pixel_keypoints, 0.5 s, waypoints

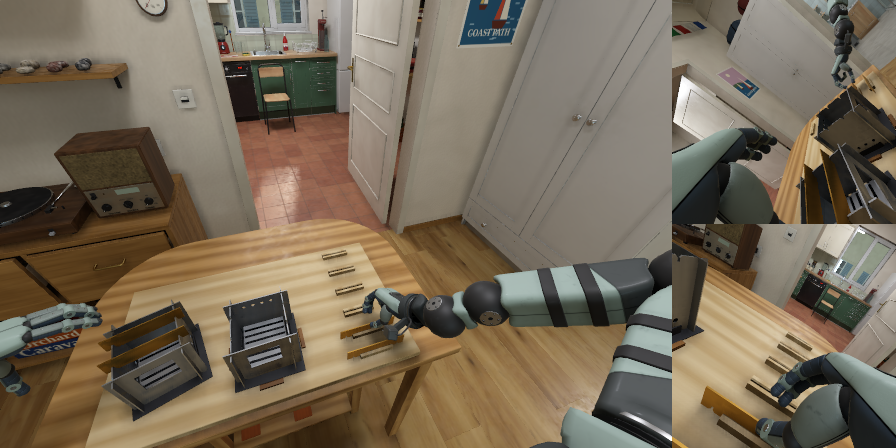R 81 216 625, -40 71 58, -26 -69 67, 22, tips 13 22 104, 19 57 105, 5 57 105, -8 34 55. L -413 198 407, 29 51 81, -64 73 -24, 81, tips 13 22 96, 18 -101 97, 3 -102 98, -10 -102 95. Base. Camera 645, 0 -77 -63

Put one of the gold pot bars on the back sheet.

R559604526535656528531636518t500504500i501495500m500495500r500500500 L127672501199735500257652500t500500500i500500500m500500499r500500500 B500500500
